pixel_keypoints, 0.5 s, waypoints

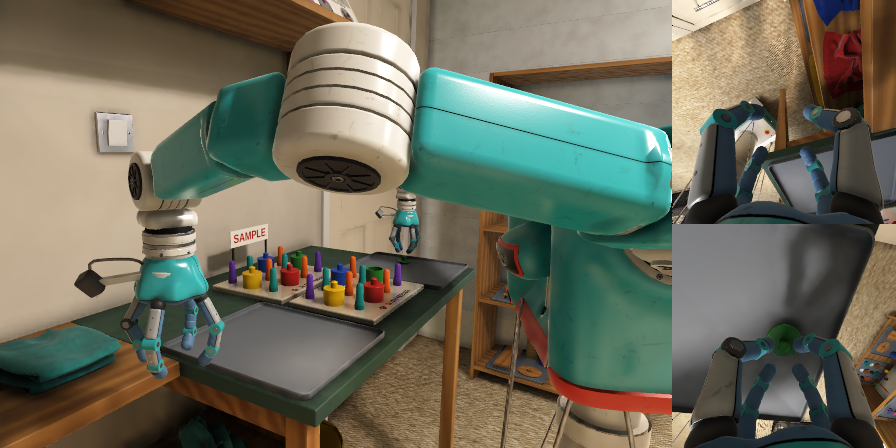R 220 78 1435, -1 99 17, 92 -6 39, 32, tips 0 -23 123, 23 0 123, 0 23 123, -23 0 123. L -199 160 552, -2 99 16, -100 -3 8, 60, tips 0 37 123, 37 0 123, 0 -37 123, -37 0 123. Base. Camera 363, 1 -99 -16

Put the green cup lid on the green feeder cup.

R568493504561548505572546501t500508500i493500500m500491500r507500500 L335551501306691500372695500t500501500i501500500m500500500r500500500 B500500500
